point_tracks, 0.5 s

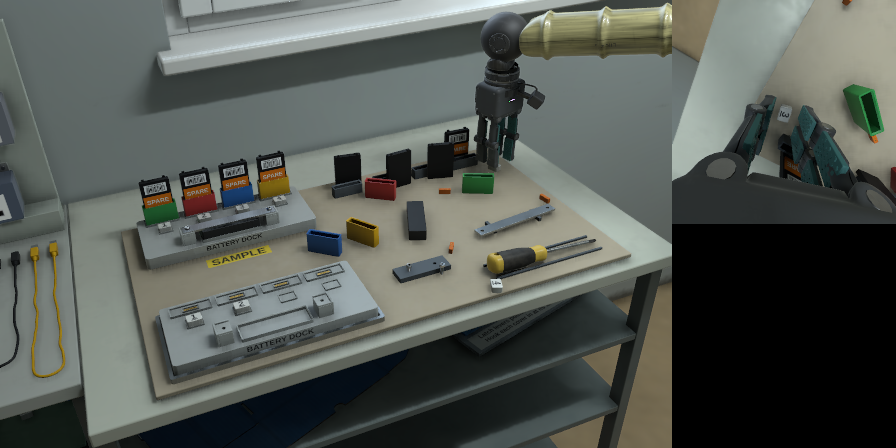R 316 -143 1345, 5 84 54, -80 36 -49, 33. Base. Camera 667, -5 -84 -54
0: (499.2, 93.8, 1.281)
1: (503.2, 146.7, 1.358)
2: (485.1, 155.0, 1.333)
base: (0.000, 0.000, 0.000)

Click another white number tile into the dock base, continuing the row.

0: (499.0, 101.6, 1.288)
1: (502.3, 154.3, 1.365)
2: (485.8, 161.7, 1.342)
